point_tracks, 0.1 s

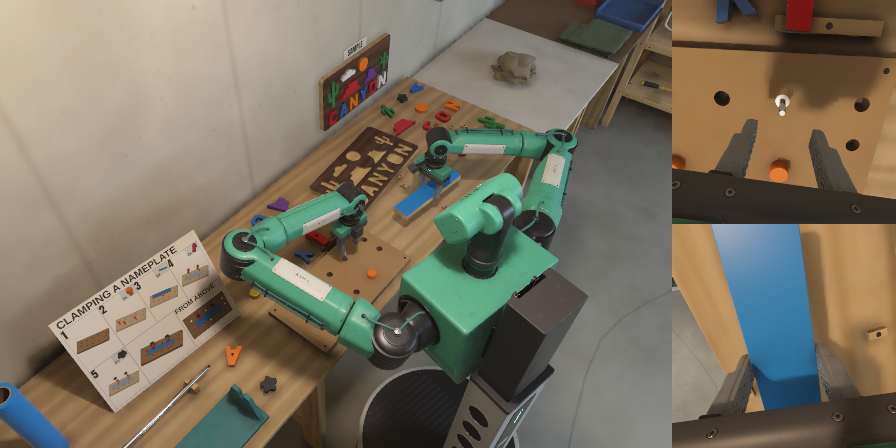R 311 -114 1831, -1 66 75, -69 -55 48, 57. L 38 65 1676, 0 66 75, 72 -52 46, 51. Base. Camera 1397, 0 -66 -75
0: (433.3, 162.2, 1.741)
1: (437.0, 195.0, 1.812)
2: (419.2, 182.9, 1.849)
10: (348.2, 218.1, 1.585)
11: (355.5, 238.0, 1.692)
12: (339.1, 250.4, 1.660)
base: (0.000, 0.000, 0.000)

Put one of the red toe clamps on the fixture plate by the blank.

0: (425.1, 173.7, 1.705)
1: (428.5, 206.1, 1.778)
2: (412.5, 195.5, 1.810)
10: (331.3, 207.5, 1.611)
11: (339.1, 227.3, 1.719)
12: (323.6, 240.1, 1.684)
